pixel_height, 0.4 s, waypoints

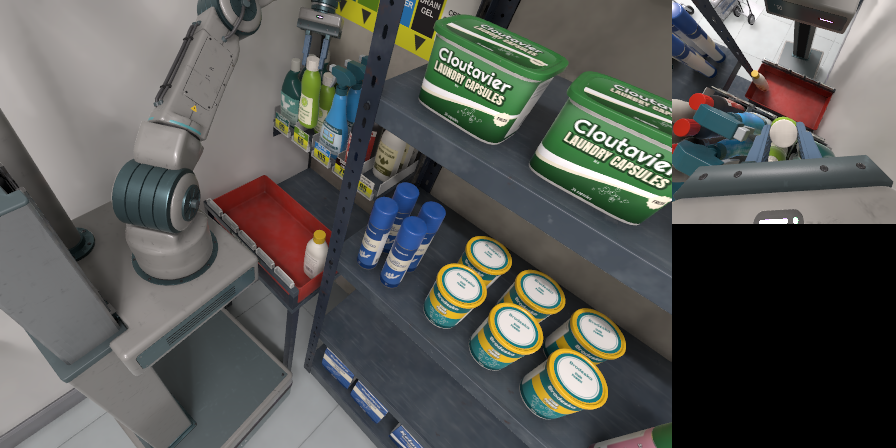R 1 439 956, -10 89 -44, -97 1 25, 34. Base. Camera 1000, 11 75 66, 99 -14 0

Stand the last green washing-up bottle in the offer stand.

R316063553501501500466 B500500500
